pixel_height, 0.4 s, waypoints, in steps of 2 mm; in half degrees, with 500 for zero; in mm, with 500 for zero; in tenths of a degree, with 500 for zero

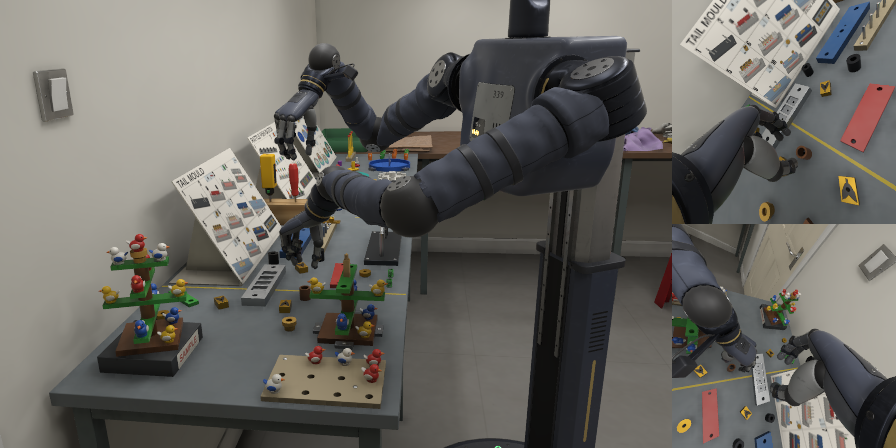R -90 243 1280, 0 100 0, -70 0 -71, 38, tips 15 20 124, 24 73 125, 6 73 126, -10 41 66, -21 39 60. L -85 478 1206, 1 100 -1, 80 -1 -60, 36, tips 15 -21 124, 24 -73 125, 7 -72 125, -10 -40 66, -21 -39 60. Base. Camera 1374, -1 31 95, 100 3 0

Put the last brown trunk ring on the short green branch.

R299150566500500500501t500499500i500501500m500500500r500500500l500500500 L304289411501503501501t500500500i500500500m500500500r500500500l499500499 B500500500
